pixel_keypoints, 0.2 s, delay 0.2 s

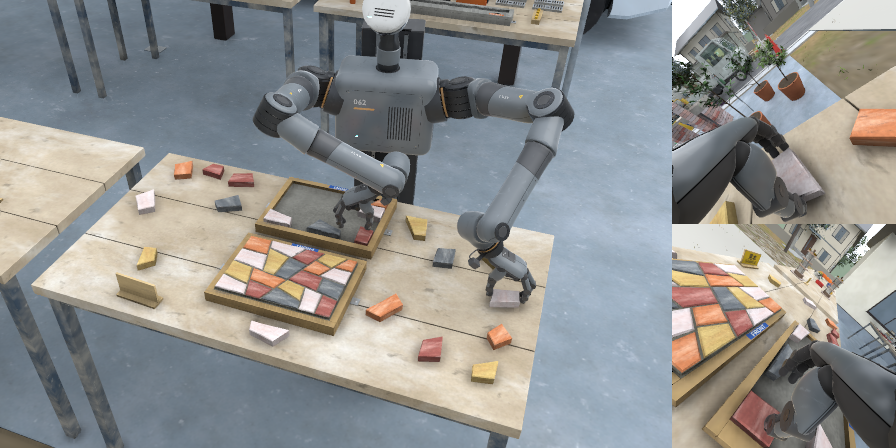R 53 -1 1836, 1 78 63, -96 -16 21, 56, tips 17 10 123, 27 83 125, 6 83 125, -13 40 67. L 441 179 1673, 1 78 63, -98 -12 16, 66, tips 17 -3 124, 27 -86 125, 6 -85 124, -13 -42 57. Base. Camera 1190, 0 -78 -63

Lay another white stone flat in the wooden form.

R500473464515525470485526460t500500500i500500500m500500500r500500500 L654516501634563503661574497t501485500i499508500m500508499r500501501 B500500500
